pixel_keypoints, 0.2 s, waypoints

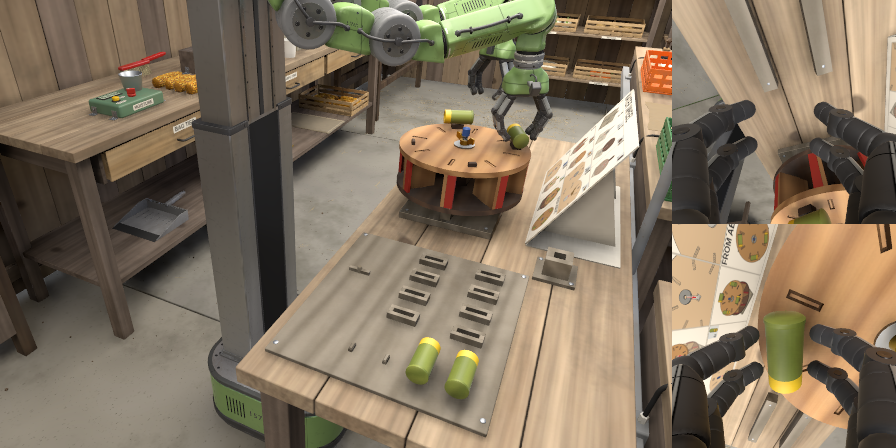R 418 -210 1152, 6 86 51, -100 2 8, 42, tips 18 -28 146, 18 30 146, -18 30 146, -18 -28 146. L 429 -371 1419, -11 90 43, 70 37 -61, 50, tips 18 33 147, 18 -33 147, -18 -33 146, -18 33 147. Base. Camera 1414, 1 -86 -52

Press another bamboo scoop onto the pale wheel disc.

R687281498696358498665361499i500499500m500499500r500499500 L660236500662307498638299502t500500500m500500500r500500500 B500500500
